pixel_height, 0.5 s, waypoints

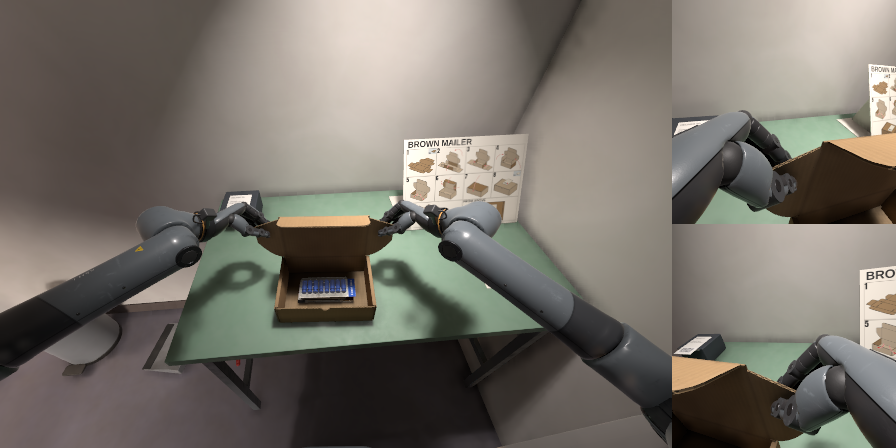R 118 472 457, -70 71 1, -2 -3 100, 0, tips 17 38 123, 24 52 125, 6 52 124, -13 50 121. L -177 470 450, 70 71 4, 3 3 -100, 0, tips 17 -39 123, 24 -53 124, 6 -52 124, -13 -51 121. Base. Head -1 45. Camera 652, 0 70 71, 100 0 0

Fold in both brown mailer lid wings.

R381233172499526501501t504528487i499483492m500492496r500495498 L265234176499474499501t504474488i499514493m500507496r500504498 B500500500
